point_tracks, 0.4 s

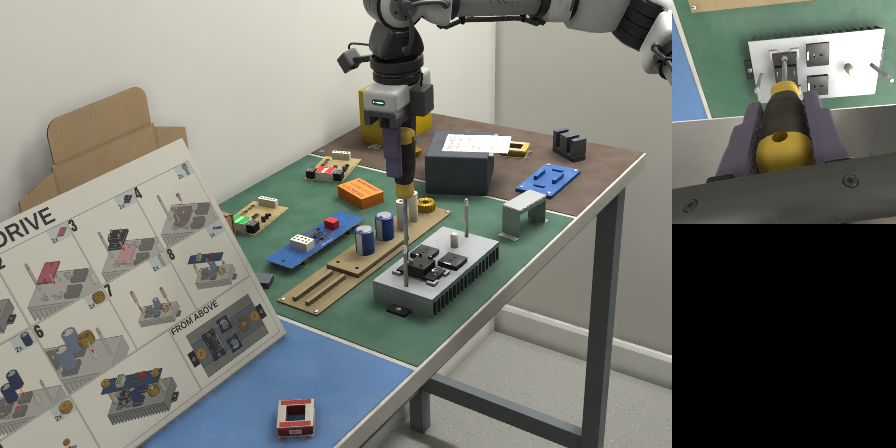R 89 -84 1226, 7 89 46, 49 -43 76, 31. Base. Camera 697, -7 -89 -46
0: (396.4, 77.7, 1.171)
1: (391.7, 169.0, 1.206)
2: (408.0, 154.7, 1.245)
base: (0.000, 0.000, 0.000)

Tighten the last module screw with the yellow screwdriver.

0: (418.9, 70.0, 1.146)
1: (414.9, 162.0, 1.185)
2: (427.9, 150.3, 1.217)
